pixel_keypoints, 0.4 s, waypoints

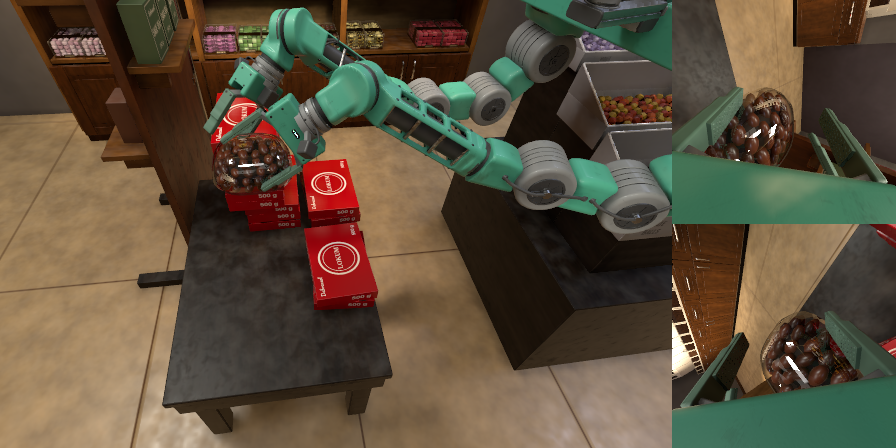R -231 -197 795, -60 77 23, 32 -3 95, 104. L -165 -117 698, -84 47 29, -55 -71 -45, 104. Base. Camera 940, 3 -67 -74

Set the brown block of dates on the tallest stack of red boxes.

R423291487373351479408375482 L462350509390357508431433517 B496485491
